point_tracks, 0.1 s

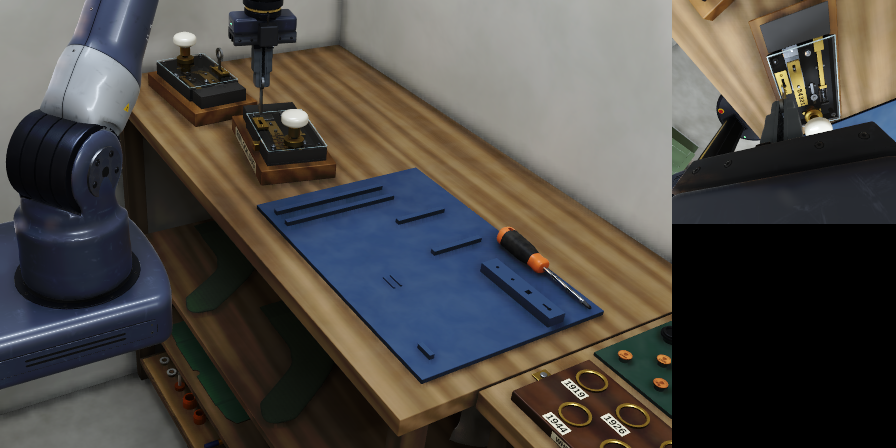R -134 -260 1537, -7 85 52, 94 -12 32, 4. Base. Camera 755, 7 -84 -53
0: (261.9, 12.9, 1.474)
1: (254.1, 78.7, 1.533)
2: (266.9, 77.8, 1.541)
base: (0.000, 0.000, 0.000)

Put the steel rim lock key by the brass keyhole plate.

0: (261.9, 19.6, 1.480)
1: (255.2, 84.6, 1.541)
2: (265.9, 83.8, 1.547)
